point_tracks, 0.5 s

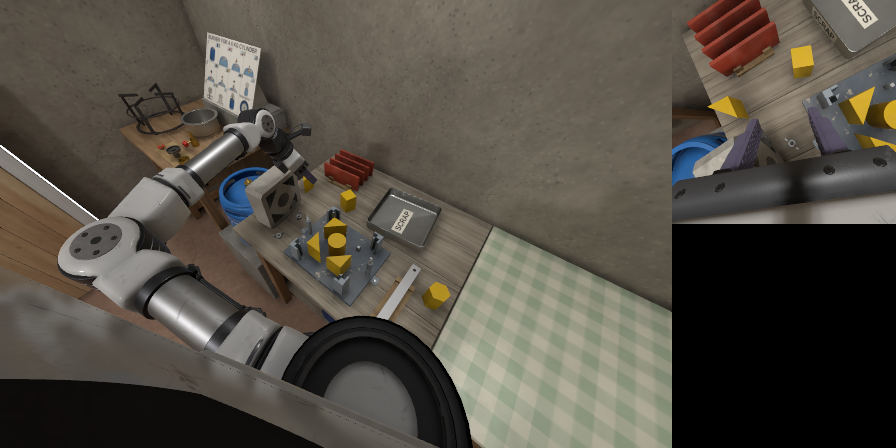R -91 -158 708, 41 32 86, 58 64 -51, 57. Base. Camera 1431, 0 -62 -79
0: (283.1, 150.4, 0.605)
1: (300.0, 166.7, 0.728)
2: (312.5, 179.6, 0.688)
base: (0.000, 0.000, 0.000)

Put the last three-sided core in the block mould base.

0: (294.3, 131.0, 0.643)
1: (294.4, 154.5, 0.763)
2: (315.1, 159.4, 0.746)
